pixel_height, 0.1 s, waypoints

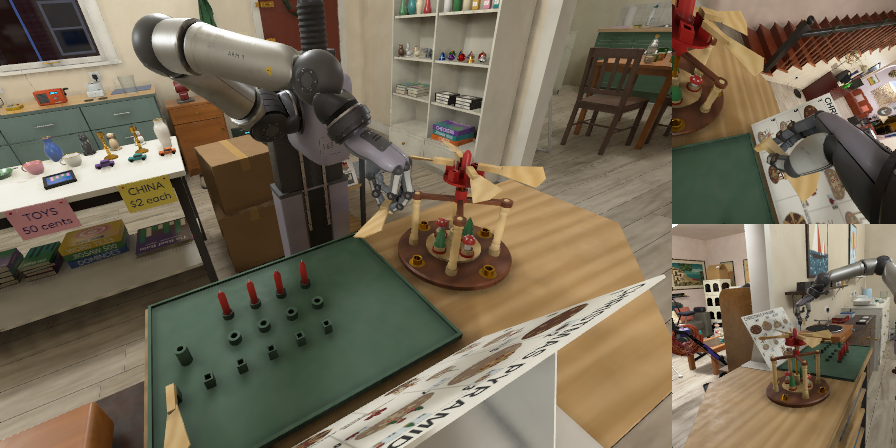R 64 241 427, 2 100 1, 86 -1 -51, 8, tips 12 28 104, 21 48 106, 5 50 105, -9 35 50. Base. Camera 485, -4 54 84, 100 7 0

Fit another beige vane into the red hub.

R406185255499519499492t501507498i499496499m500498499r500500500 B500500500
